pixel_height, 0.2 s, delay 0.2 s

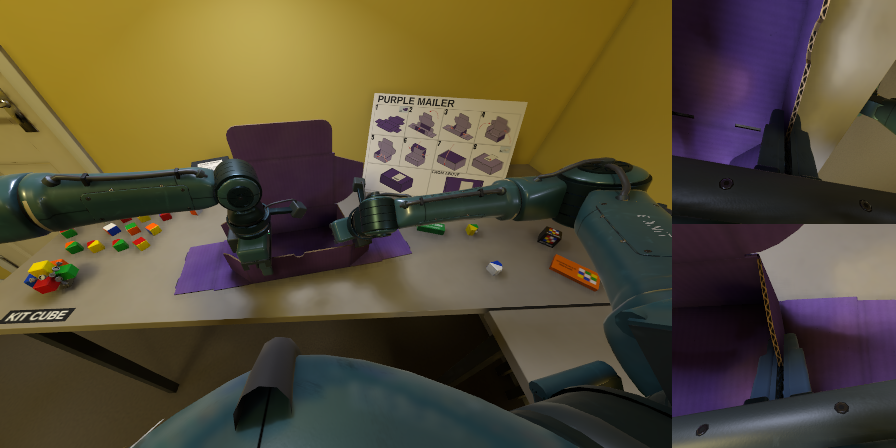R 24 417 412, -23 77 59, 92 -1 38, 3. L -146 395 283, 0 100 0, 20 0 -98, 3. Base. Head -13 43. Camera 445, 0 69 73, 100 0 0

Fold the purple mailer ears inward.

R342233020504510500497 L267268045499500500497
